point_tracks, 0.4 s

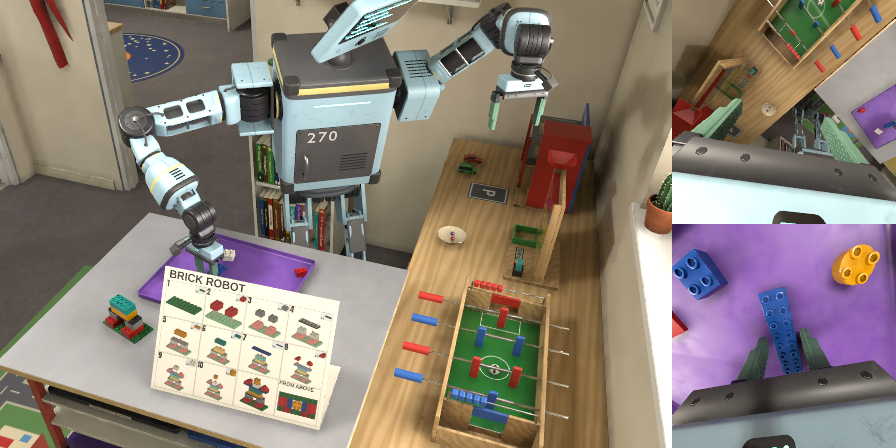R -376 146 1748, -3 80 60, -81 -37 46, 44. L 446 -256 1501, -3 81 59, -97 12 -21, 110. Base. Camera 1175, 3 -81 -59
0: (202.1, 240.6, 1.677)
1: (214.2, 277.4, 1.733)
2: (198.7, 268.4, 1.763)
10: (523.1, 75.2, 1.430)
11: (489.3, 123.2, 1.487)
12: (536.3, 118.7, 1.515)
base: (0.000, 0.000, 0.000)

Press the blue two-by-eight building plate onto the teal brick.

0: (202.4, 241.8, 1.679)
1: (214.4, 278.5, 1.736)
2: (198.8, 269.5, 1.765)
10: (523.1, 75.2, 1.431)
11: (489.3, 123.1, 1.487)
12: (536.3, 118.6, 1.515)
